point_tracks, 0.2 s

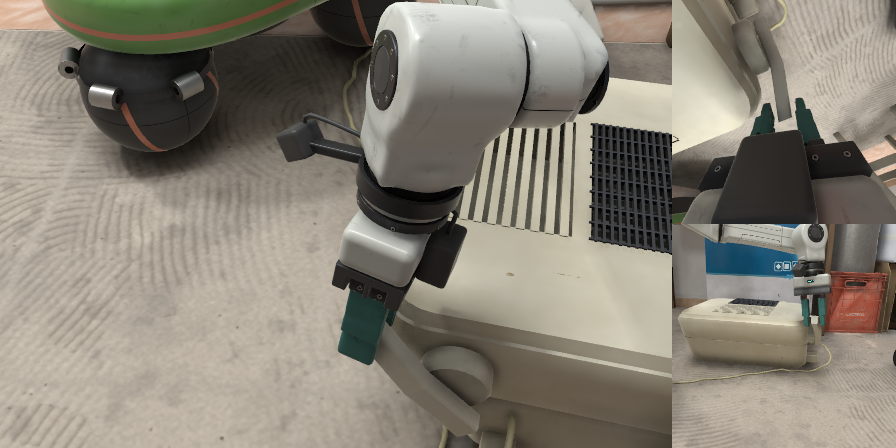R 25 80 569, -16 76 63, -39 54 -74, 33. Camera 653, -1 -70 -72
0: (400.6, 206.9, 0.493)
1: (379.3, 304.6, 0.588)
2: (355.1, 348.1, 0.549)

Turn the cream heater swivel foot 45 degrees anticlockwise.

0: (400.7, 201.0, 0.490)
1: (379.4, 300.0, 0.586)
2: (355.1, 343.5, 0.547)
